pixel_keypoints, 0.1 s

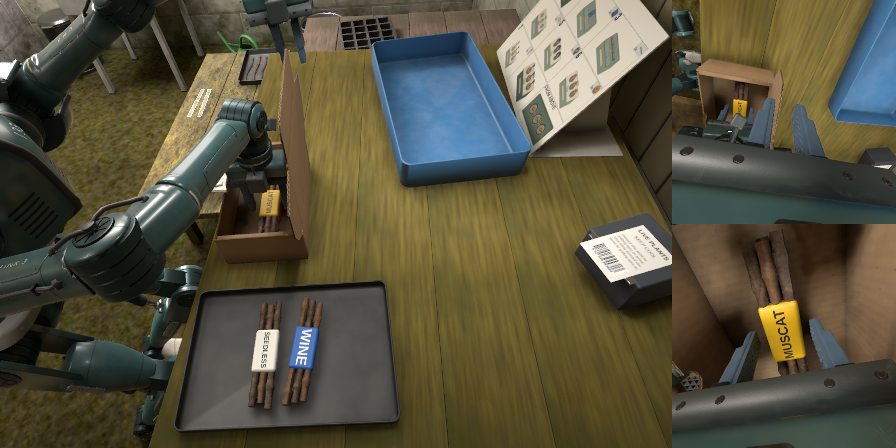R -134 -42 844, 8 62 78, 100 -6 -5, 58. L -79 -312 780, 19 68 71, 98 -14 -13, 22. Base. Camera 1515, -8 -62 -78

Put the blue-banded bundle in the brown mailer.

R418399495 L438148500468246500446253500 B500500500
